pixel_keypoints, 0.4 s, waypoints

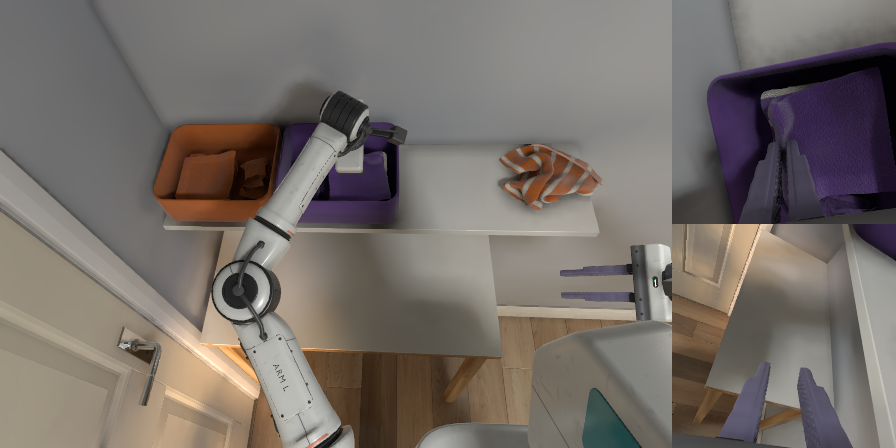R 458 119 892, -63 12 76, 3 -98 18, 31. L 41 -144 952, 11 8 99, -3 100 -8, 7. Base. Camera 1923, -8 -51 -86

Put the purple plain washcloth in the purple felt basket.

R800587500 L515373524519400522519385521 B500500500
